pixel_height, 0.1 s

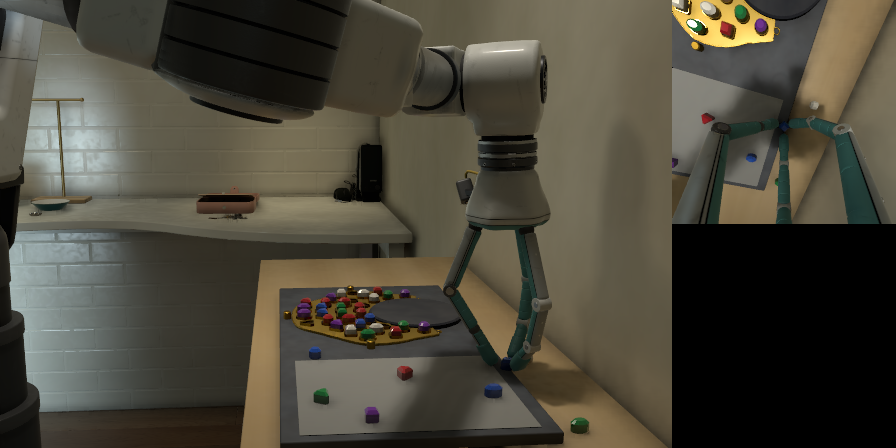R 186 272 727, 5 100 1, 99 -4 -15, 19, tips 0 -16 199, 13 8 199, -14 8 199. Base. Camera 301, 0 17 98, 100 0 0

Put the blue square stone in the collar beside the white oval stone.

R507357025499500499492t500503500i497498500m503499500 B500500500
